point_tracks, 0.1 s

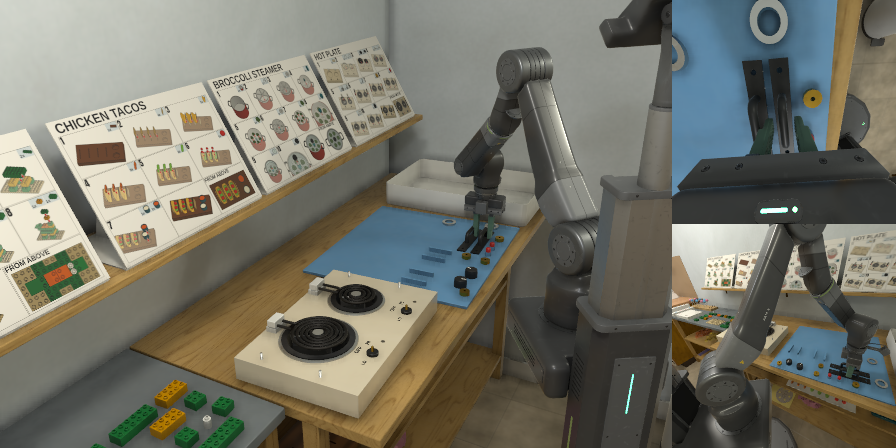R 442 27 1901, 3 92 39, 88 16 -44, 29. Base. Camera 830, -3 -92 -39
0: (484.5, 194.5, 1.854)
1: (474.2, 230.7, 1.912)
2: (490.3, 233.3, 1.891)
base: (0.000, 0.000, 0.000)

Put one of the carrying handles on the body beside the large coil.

0: (484.4, 194.7, 1.854)
1: (478.8, 231.6, 1.906)
2: (485.4, 232.7, 1.897)
